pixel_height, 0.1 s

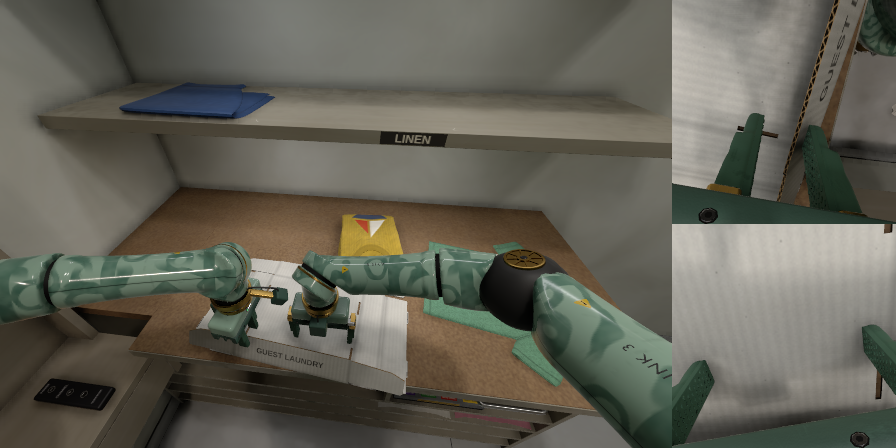R -29 568 289, 0 100 1, 99 0 -12, 110. L -186 534 275, -1 100 0, -21 0 -98, 30. Base. Head 6 40. Camera 583, 0 64 76, 100 0 0

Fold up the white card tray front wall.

R322335009499499499501 L245334053500500500499 B500500500
